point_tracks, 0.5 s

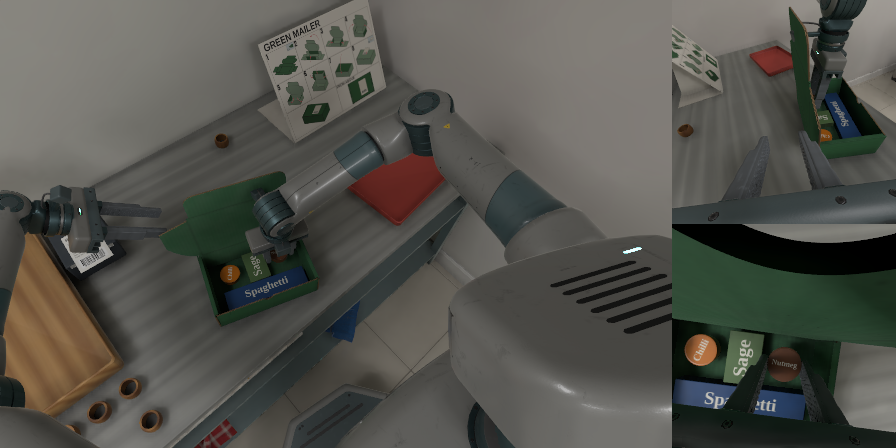R -143 74 1017, -11 36 93, 91 -33 23, 48. L -392 -3 887, 70 4 71, 41 79 -45, 44. Base. Camera 961, 7 -52 -85
0: (276.8, 236.5, 0.906)
1: (265.1, 257.0, 1.009)
2: (290.7, 247.6, 1.025)
10: (94.4, 219.0, 0.802)
11: (159.1, 233.3, 0.873)
12: (153.0, 210.2, 0.902)
base: (0.000, 0.000, 0.000)

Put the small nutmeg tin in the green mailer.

0: (277.2, 236.2, 0.906)
1: (266.1, 256.5, 1.010)
2: (290.9, 247.4, 1.025)
10: (94.8, 218.9, 0.803)
11: (159.4, 233.3, 0.873)
12: (153.3, 210.2, 0.902)
base: (0.000, 0.000, -0.001)
